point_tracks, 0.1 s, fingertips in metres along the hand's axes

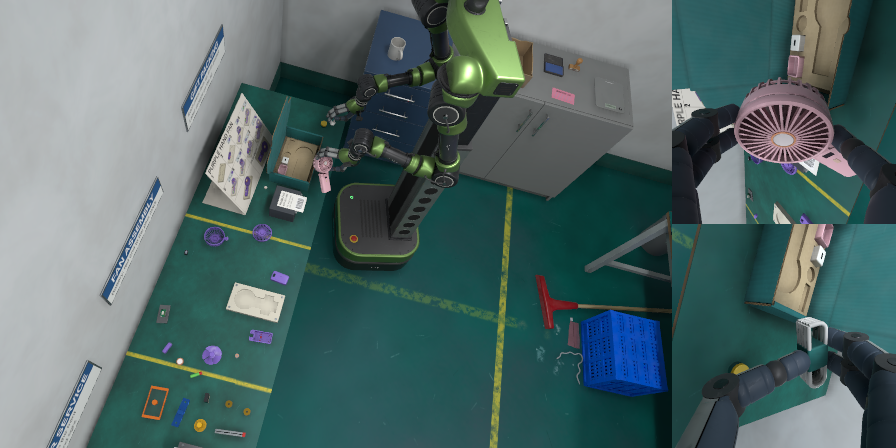R -3 -473 2162, -78 44 43, -55 -17 -82, 12, tips 0 11 132, 12 41 148, -12 41 149. L -43 -255 1960, -81 9 58, 54 50 68, 74, tips 0 47 145, 12 -44 147, -12 -45 147. Base. Camera 2666, 14 -43 -89
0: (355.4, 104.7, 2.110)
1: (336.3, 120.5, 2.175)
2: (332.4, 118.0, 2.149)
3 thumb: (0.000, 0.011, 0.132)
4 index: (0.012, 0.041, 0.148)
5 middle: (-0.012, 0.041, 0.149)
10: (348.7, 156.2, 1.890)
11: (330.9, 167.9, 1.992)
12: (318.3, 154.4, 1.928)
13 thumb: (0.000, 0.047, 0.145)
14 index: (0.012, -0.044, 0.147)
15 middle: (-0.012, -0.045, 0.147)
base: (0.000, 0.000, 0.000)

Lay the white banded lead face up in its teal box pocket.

0: (355.4, 105.0, 2.109)
1: (335.5, 120.3, 2.169)
2: (333.1, 118.7, 2.153)
3 thumb: (0.000, 0.014, 0.131)
4 index: (0.012, 0.036, 0.148)
5 middle: (-0.012, 0.036, 0.148)
10: (348.7, 156.6, 1.890)
11: (329.9, 167.2, 1.986)
12: (319.2, 155.8, 1.932)
13 thumb: (0.000, 0.031, 0.144)
14 index: (0.012, -0.032, 0.146)
15 middle: (-0.012, -0.033, 0.146)
